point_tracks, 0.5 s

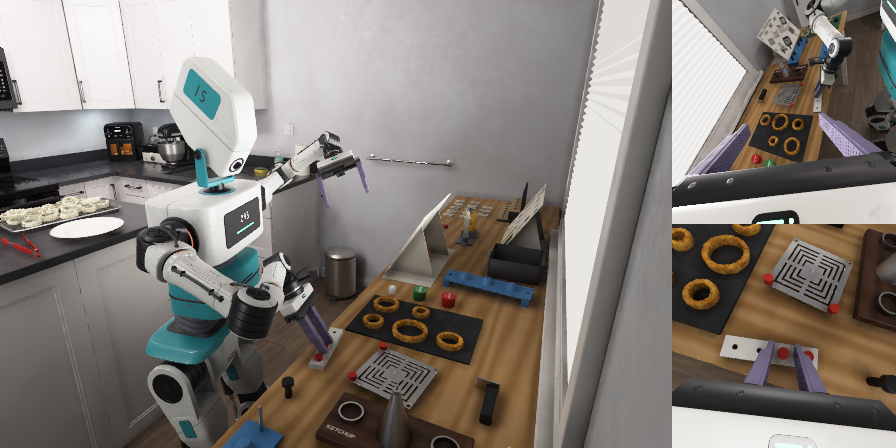R -30 334 1129, 51 85 11, -30 30 -90, 36. L 35 -93 1344, 23 80 -55, -93 35 13, 128. Base. Camera 1566, 0 -95 -32
0: (301.9, 307.6, 1.116)
1: (327.6, 338.0, 1.155)
2: (320.9, 349.5, 1.104)
10: (337.1, 168.3, 1.410)
11: (324.7, 202.8, 1.353)
12: (366.6, 186.7, 1.334)
base: (0.000, 0.000, 0.000)

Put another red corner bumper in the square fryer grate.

0: (301.9, 307.5, 1.115)
1: (325.5, 341.5, 1.138)
2: (323.1, 345.6, 1.120)
10: (337.1, 168.3, 1.410)
11: (324.7, 202.8, 1.353)
12: (366.6, 186.8, 1.334)
